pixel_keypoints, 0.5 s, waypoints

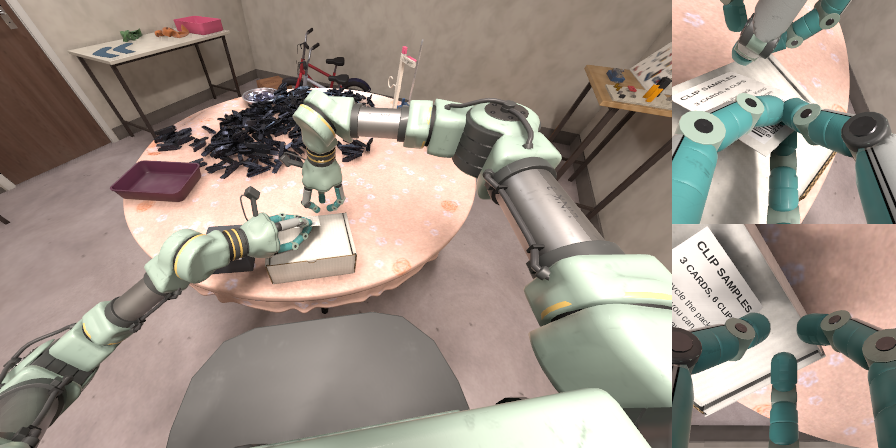R -34 -51 627, -2 58 81, 78 -50 38, 20, tips 0 -18 147, 15 9 146, -16 9 146. L -72 1 565, 73 -22 64, 54 -38 -75, 0, tips 0 6 146, 7 -4 146, -7 -5 147. Base. Head -8 48. Camera 578, 0 -66 -75

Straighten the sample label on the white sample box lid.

R469438500467491503477482498t500501499i500500500m500500500 L424534530472515531468521529t500494497i492504495m510506494 B500500500
